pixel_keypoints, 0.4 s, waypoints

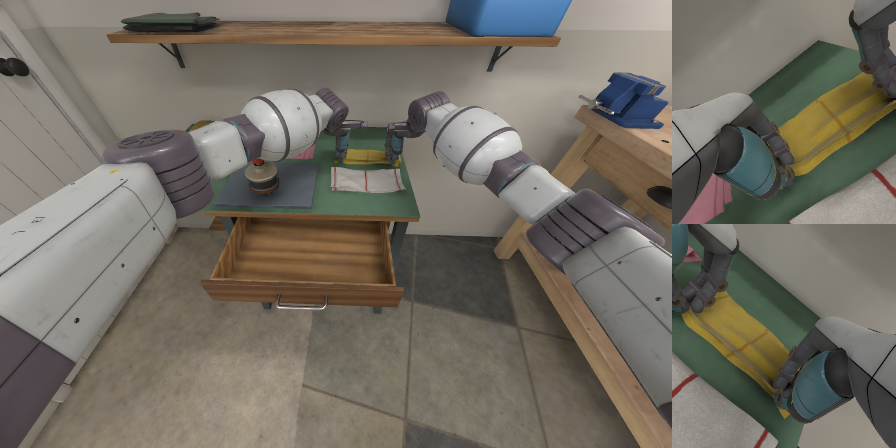R 207 -240 891, -1 66 75, -16 -74 65, 0, tips 22 51 151, 30 68 154, 7 66 152. L 19 -252 903, 0 65 76, -15 75 -65, 0, tips 22 -50 152, 30 -69 154, 6 -69 153. Base. Head 2 46. Camera 1239, 0 -69 -72

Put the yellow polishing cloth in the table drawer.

R569298393t502516493i499488495m500498499 L505294391504353402504349403t502482493i499513495m500505498 B500500500
